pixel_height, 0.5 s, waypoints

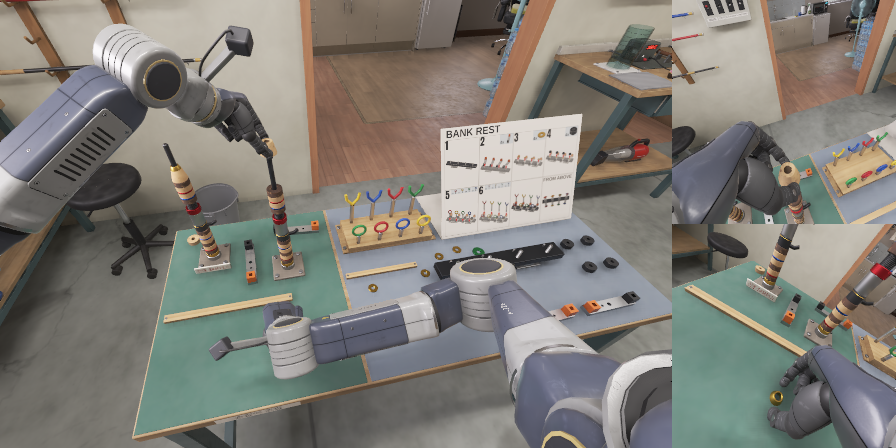R -133 633 284, -17 99 -4, -21 0 98, 18, tips 16 23 124, 15 69 126, 7 44 74, -10 40 66, -21 39 59. L -126 293 491, 46 88 10, 20 0 -98, 14, tips 16 -24 124, 15 -63 126, 7 -44 67, -10 -41 59, -22 -41 54. Base. Head -12 45. Camera 651, 0 71 70, 100 0 0

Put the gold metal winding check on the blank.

R273339014500500500488t499506499i500495499m500500498r500500498l500501499 L269168306500500500486t500494499i501505498m500500500r500500500l501501501 B500500500
